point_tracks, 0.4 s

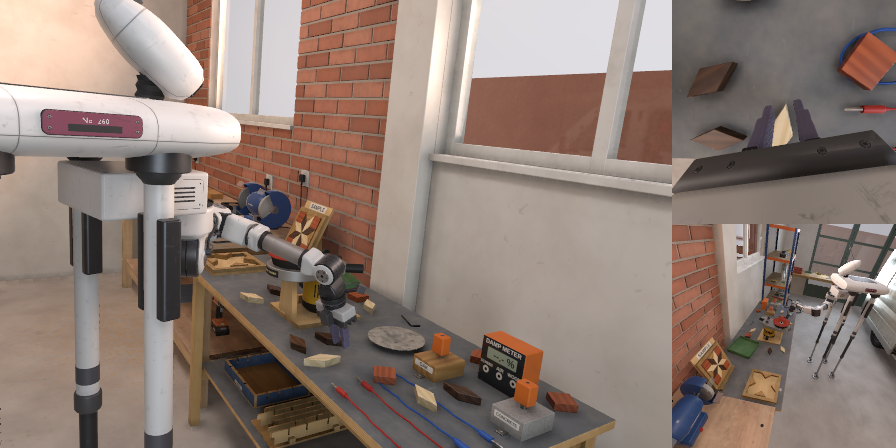R 13 322 1409, 14 91 38, 68 19 -71, 28. Base. Camera 646, 9 -98 -19
0: (333.6, 302.9, 1.363)
1: (334.0, 336.9, 1.426)
2: (345.9, 343.1, 1.392)
base: (0.000, 0.000, 0.000)

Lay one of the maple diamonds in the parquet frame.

0: (316.2, 297.9, 1.343)
1: (313.1, 330.5, 1.419)
2: (333.5, 341.3, 1.359)
